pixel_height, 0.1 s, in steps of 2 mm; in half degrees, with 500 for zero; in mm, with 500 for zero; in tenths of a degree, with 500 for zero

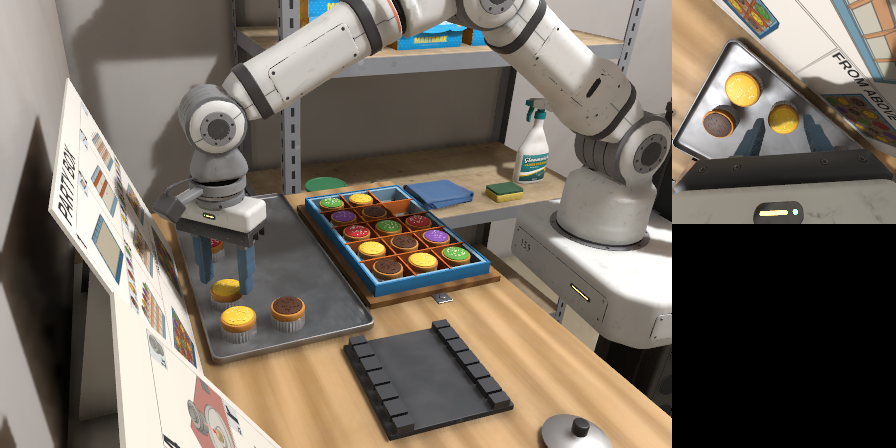R -140 424 646, 1 100 1, -92 0 40, 53. Base. Camera 1250, 1 46 89, 100 -2 0

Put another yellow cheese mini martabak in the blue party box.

R226284408 B500500500
